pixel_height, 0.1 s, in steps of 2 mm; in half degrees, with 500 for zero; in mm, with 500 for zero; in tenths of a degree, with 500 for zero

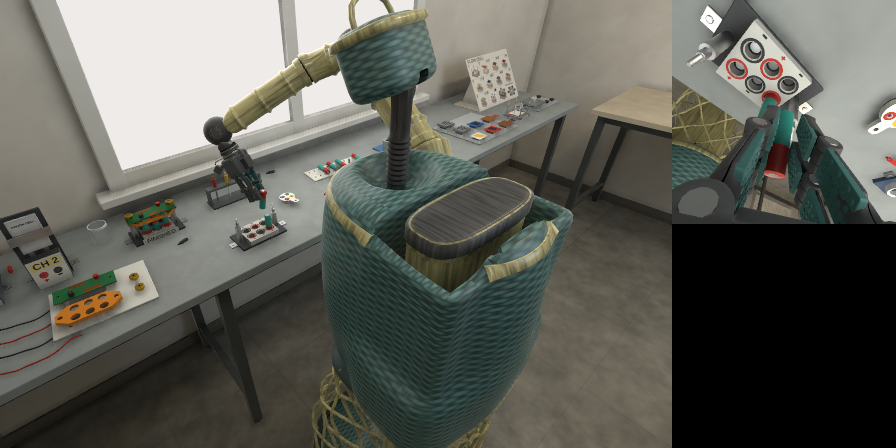R -286 650 1107, 40 91 -14, 34 -1 94, 20. Base. Camera 1637, -2 58 82, 100 3 0

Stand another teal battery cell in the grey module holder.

R249202487494494486480 B500500500
